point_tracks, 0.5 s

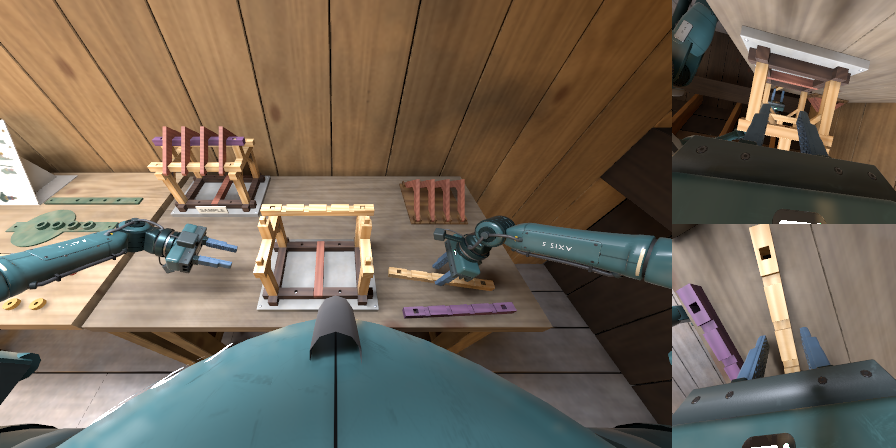R 299 144 652, -26 62 74, 16 -73 66, 44. L -276 84 580, 91 27 30, 0 -74 67, 38. Base. Head 0 48. Camera 619, 0 -67 -74
0: (466.5, 251.0, 0.562)
1: (439.6, 282.7, 0.630)
2: (436.3, 263.2, 0.673)
10: (176.2, 244.1, 0.543)
11: (232.0, 246.2, 0.599)
12: (224.9, 265.1, 0.560)
base: (0.000, 0.000, 0.000)
head: (-0.001, 0.839)

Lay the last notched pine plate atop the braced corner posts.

0: (460.5, 255.2, 0.579)
1: (433.9, 278.9, 0.661)
2: (433.0, 272.9, 0.674)
10: (176.3, 244.0, 0.544)
11: (232.0, 246.2, 0.599)
12: (224.9, 265.0, 0.561)
